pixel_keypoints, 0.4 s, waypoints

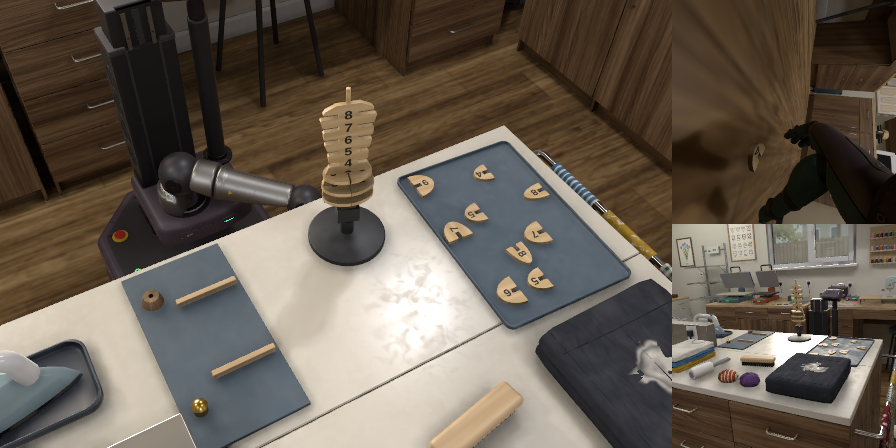R 31 258 2298, 76 44 47, 6 -77 63, 96, tips 15 -12 123, 21 106 124, 4 106 125, -13 107 122, -28 104 102. Base. Camera 1950, 1 -66 -75

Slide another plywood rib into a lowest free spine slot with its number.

R476601508506644507505599507t500500500i500500501m500500500r500500500l500500500 B500500500
